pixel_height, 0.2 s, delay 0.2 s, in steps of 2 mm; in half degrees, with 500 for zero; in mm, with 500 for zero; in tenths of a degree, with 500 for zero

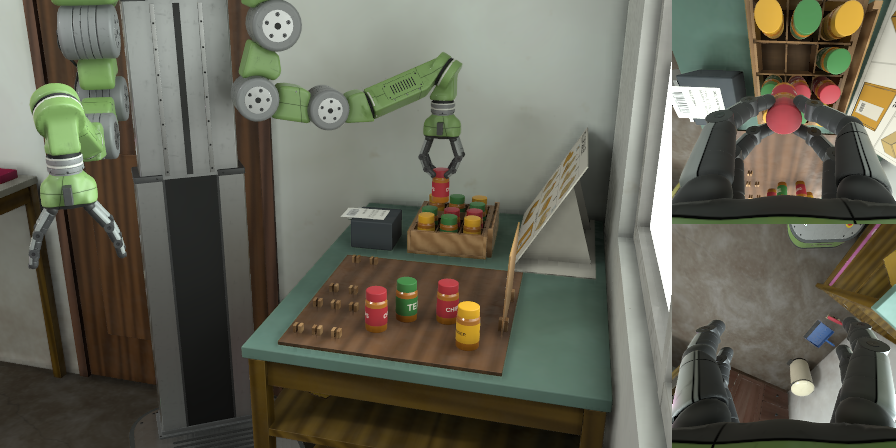R -468 481 1229, 0 100 0, 95 0 30, 126, tips 18 -74 147, 18 74 147, -18 74 147, -18 -74 147. L 259 512 1835, 0 100 -1, 96 0 -27, 19, tips 18 17 146, 18 -17 146, -18 -17 145, -18 17 145. Base. Camera 1502, -1 33 94, 100 2 0

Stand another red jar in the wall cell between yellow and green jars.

R077251511 L434170488501500500485t499488495i500518493m500515495r500484494
